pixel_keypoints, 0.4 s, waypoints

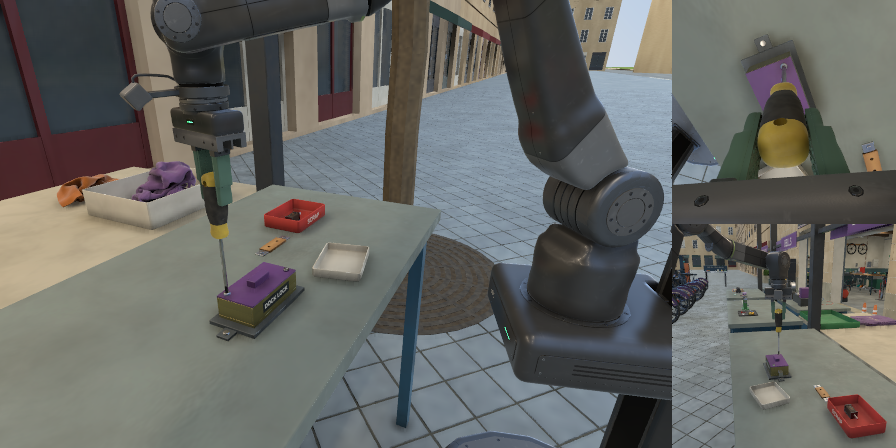R -177 -45 581, 1 92 39, -75 -25 61, 31. Base. Camera 404, 0 -93 -38

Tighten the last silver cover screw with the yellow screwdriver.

R369330501381458513380452489 B500500500
